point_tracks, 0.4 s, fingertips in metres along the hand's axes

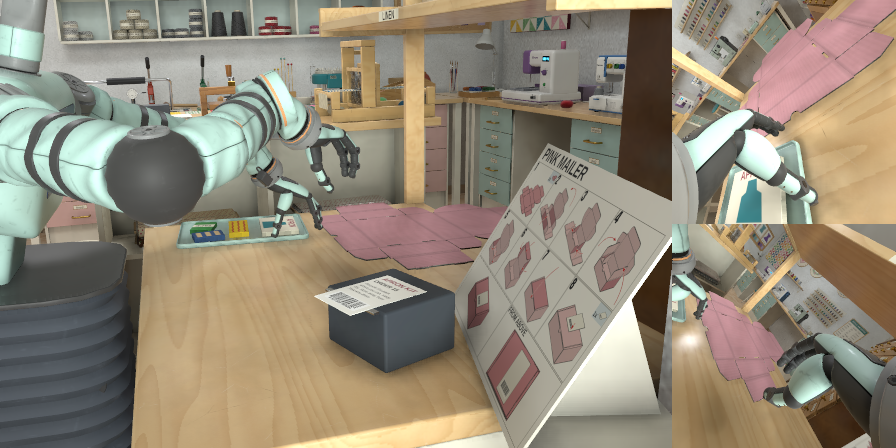R 3 -72 1021, 27 82 51, 60 -56 58, 33, tips 13 17 104, 18 62 105, 3 62 105. L -76 9 1291, 3 96 26, -84 17 -51, 81, tips 12 10 103, 18 -88 105, 4 -90 105. Base. Camera 1142, -3 -97 -26
0: (315.1, 107.9, 0.959)
1: (327.0, 186.0, 1.005)
2: (347.0, 168.5, 1.036)
3 thumb: (0.013, 0.017, 0.104)
4 index: (0.018, 0.062, 0.105)
5 middle: (0.003, 0.062, 0.105)
10: (293.5, 167.9, 1.259)
11: (274.0, 231.9, 1.265)
12: (318.2, 223.2, 1.317)
13 thumb: (0.012, 0.010, 0.103)
14 index: (0.018, -0.088, 0.105)
15 middle: (0.004, -0.090, 0.105)
base: (0.000, 0.000, 0.000)

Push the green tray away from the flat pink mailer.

0: (315.1, 107.9, 0.960)
1: (327.1, 185.9, 1.006)
2: (346.9, 168.6, 1.036)
4 index: (0.018, 0.062, 0.106)
10: (293.5, 174.4, 1.263)
11: (274.1, 238.3, 1.269)
12: (318.2, 229.4, 1.320)
13 thumb: (0.012, 0.011, 0.104)
14 index: (0.018, -0.089, 0.105)
